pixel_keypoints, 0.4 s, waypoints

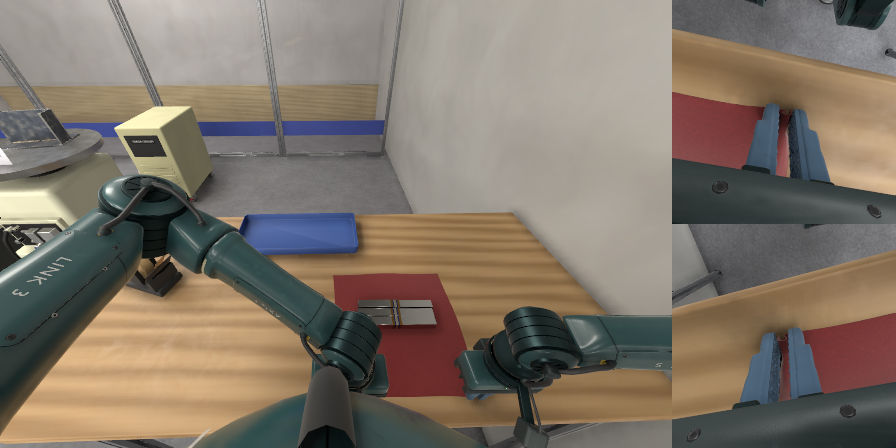R 252 301 440, 0 76 65, -100 0 0, 10. L 20 304 436, 0 75 66, -100 0 0, 11. Base. Camera 527, 0 -76 -65

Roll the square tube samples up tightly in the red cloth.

R662710510641749506628749507 L517716508508752505520752506
